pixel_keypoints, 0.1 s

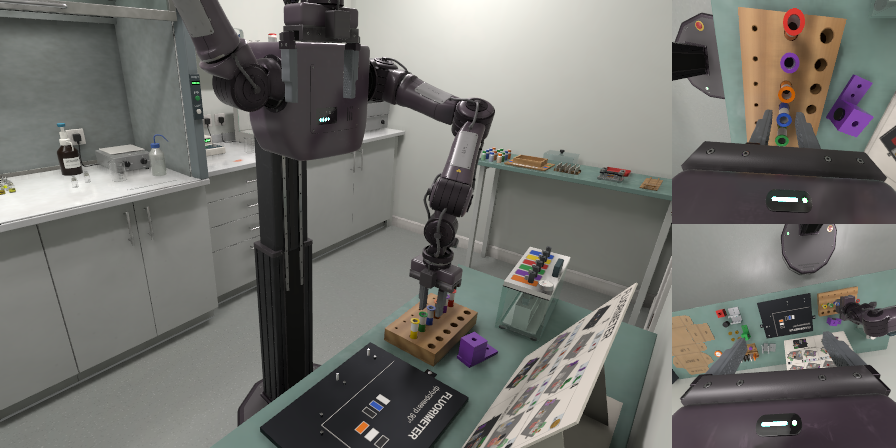R -22 -209 646, -1 92 38, 74 -25 63, 110. L 230 202 986, -2 92 38, 74 27 -61, 33. Base. Camera 639, 2 -92 -38

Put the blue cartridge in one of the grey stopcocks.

R485176500 L599562503599630510588622496 B500500500
